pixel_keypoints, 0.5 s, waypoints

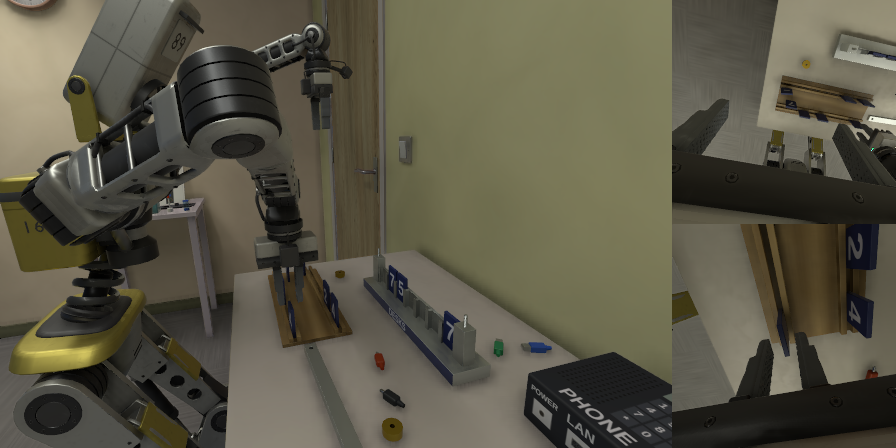R -89 140 667, 4 96 26, 95 -12 28, 25. L -40 -264 918, 4 96 26, 25 24 -94, 110. Base. Camera 392, -4 -96 -26

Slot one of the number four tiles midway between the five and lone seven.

R449534508 L481279500
